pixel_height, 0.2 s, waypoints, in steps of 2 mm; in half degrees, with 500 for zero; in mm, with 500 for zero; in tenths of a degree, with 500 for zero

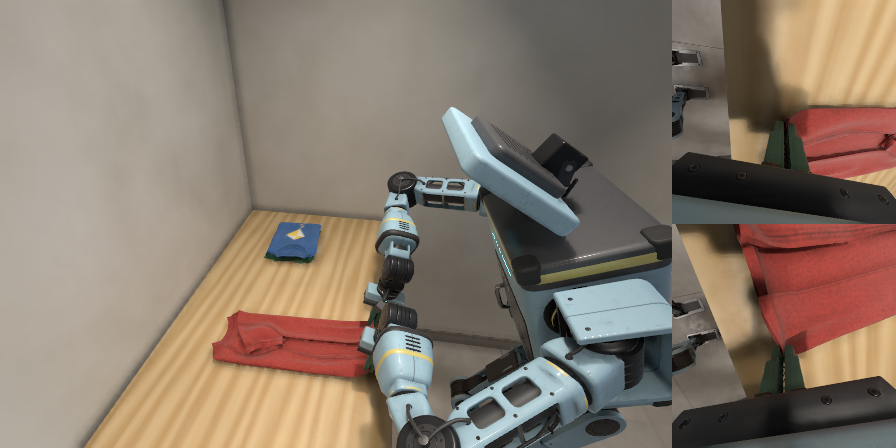R 117 826 748, -28 96 -3, -95 -27 16, 4. L 94 827 591, -26 96 10, -93 -27 24, 4. Base. Camera 1650, 0 54 84, 100 -1 0

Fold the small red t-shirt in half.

R369316420500499498496 L365361420500500499496
